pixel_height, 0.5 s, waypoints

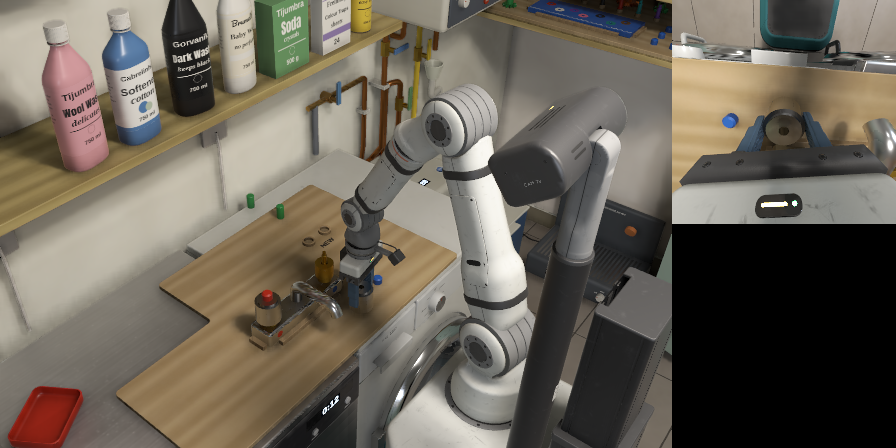R 53 1096 1188, 1 100 0, -51 0 -86, 53. Base. Camera 1147, 0 61 80, 100 0 0

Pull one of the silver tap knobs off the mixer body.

R360294047500500500514 B500500501
